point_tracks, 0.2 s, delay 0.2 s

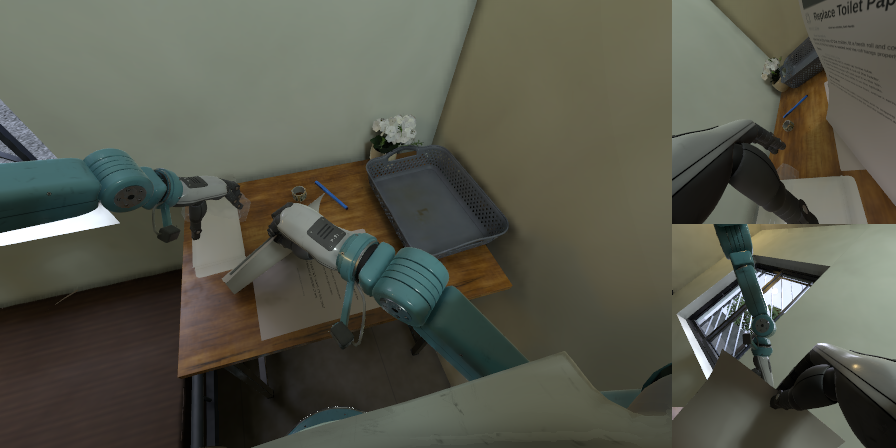R -92 17 466, -56 9 82, -56 -77 -31, 0, tips 15 41 126, 16 53 126, 6 44 66. L -247 -13 626, -10 53 84, -62 63 -47, 95, tips 15 9 124, 21 -99 126, 4 -103 126. Camera 641, 0 -60 -80
0: (315.1, 228.9, 0.367)
1: (280.2, 239.0, 0.469)
2: (272.2, 229.3, 0.462)
3: (0.015, 0.041, 0.126)
4: (0.016, 0.053, 0.126)
5: (0.006, 0.044, 0.066)
10: (201.3, 179.0, 0.525)
11: (194.0, 234.3, 0.598)
12: (238.3, 200.3, 0.653)
13: (0.015, 0.009, 0.124)
14: (0.021, -0.099, 0.126)
15: (0.004, -0.103, 0.126)

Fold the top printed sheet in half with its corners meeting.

0: (311.2, 211.2, 0.338)
1: (277.8, 227.8, 0.441)
2: (269.1, 217.3, 0.436)
3: (0.015, 0.051, 0.123)
4: (0.018, 0.044, 0.123)
5: (0.006, 0.044, 0.067)
10: (201.2, 179.0, 0.525)
11: (193.9, 234.4, 0.599)
12: (238.3, 200.3, 0.653)
14: (0.021, -0.103, 0.125)
